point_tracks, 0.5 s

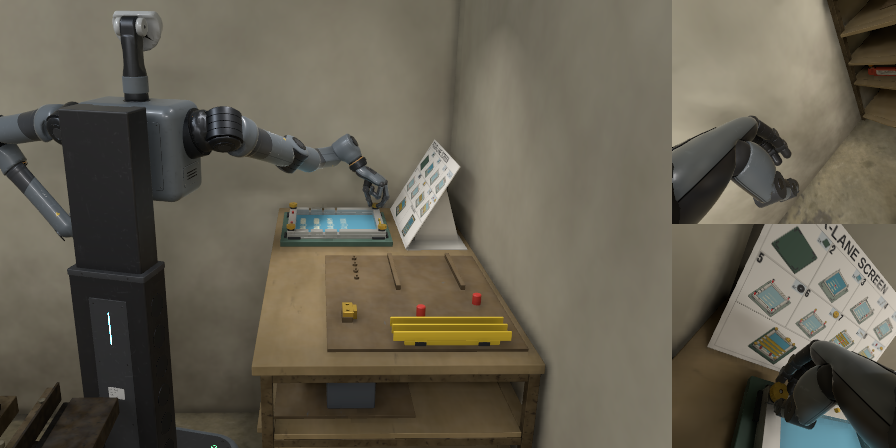R 137 -73 2320, -1 95 31, 95 11 -29, 15, tips 13 31 123, 25 65 125, 6 59 123, -14 43 56. L -718 127 2183, -1 95 32, -24 31 -92, 30, tips 17 -24 124, 26 -70 125, 6 -70 125, -13 -41 66. Base. Camera 1597, 1 -95 -31
0: (375.6, 168.3, 2.283)
1: (369.6, 201.6, 2.325)
2: (379.3, 202.5, 2.315)
3: (0.013, 0.031, 0.123)
4: (0.025, 0.065, 0.125)
5: (0.006, 0.059, 0.123)
6: (-0.014, 0.043, 0.056)
10: (111.4, 227.0, 2.145)
11: (110.8, 264.6, 2.160)
12: (119.0, 259.1, 2.206)
13: (0.017, -0.024, 0.124)
14: (0.026, -0.070, 0.125)
15: (0.006, -0.070, 0.125)
16: (-0.013, -0.041, 0.066)
base: (0.000, 0.000, 0.000)

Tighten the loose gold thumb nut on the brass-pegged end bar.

0: (375.6, 167.8, 2.284)
1: (368.7, 201.0, 2.327)
2: (380.2, 202.2, 2.315)
3: (0.013, 0.027, 0.123)
4: (0.025, 0.068, 0.126)
5: (0.006, 0.063, 0.124)
10: (111.2, 227.0, 2.146)
11: (110.6, 264.6, 2.161)
12: (118.9, 259.1, 2.207)
15: (0.006, -0.070, 0.124)
